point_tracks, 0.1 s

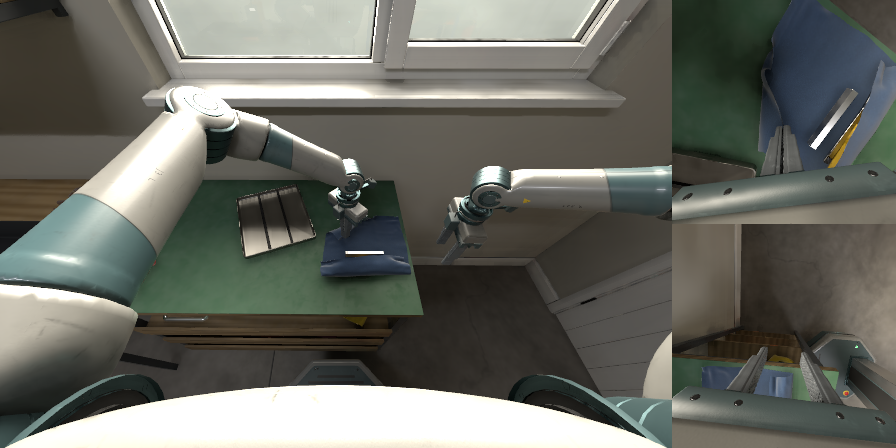R 328 81 679, 0 61 79, -6 79 -61, 60. L 33 33 793, 0 61 79, 66 60 -46, 2. Base. Head 0 52. Camera 689, 0 -61 -79
0: (460.8, 226.0, 0.584)
1: (440.3, 238.7, 0.703)
2: (446.5, 261.7, 0.654)
10: (345.8, 210.0, 0.698)
11: (346.5, 234.2, 0.788)
12: (342.4, 230.4, 0.798)
base: (0.000, 0.000, 0.000)
head: (0.001, 0.908)

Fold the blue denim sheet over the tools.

10: (343.3, 202.9, 0.695)
11: (344.1, 228.1, 0.785)
12: (340.8, 224.3, 0.795)
head: (0.004, 0.907)
